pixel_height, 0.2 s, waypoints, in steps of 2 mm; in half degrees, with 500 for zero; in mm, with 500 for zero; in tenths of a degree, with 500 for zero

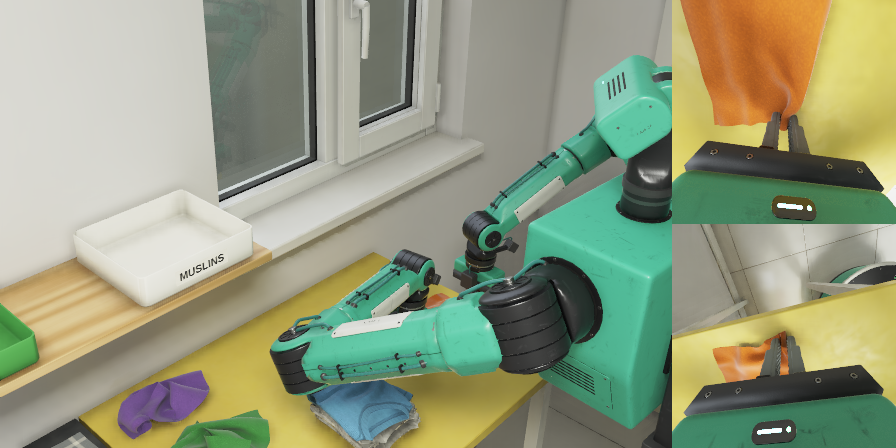R 318 1113 1573, 0 100 0, 67 0 -74, 11. L 149 1114 1416, -1 100 0, 67 1 -75, 13. Base. Camera 1907, 0 49 87, 100 0 0

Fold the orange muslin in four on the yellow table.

R474309396500500500497 L406352395500500500497 B500500500
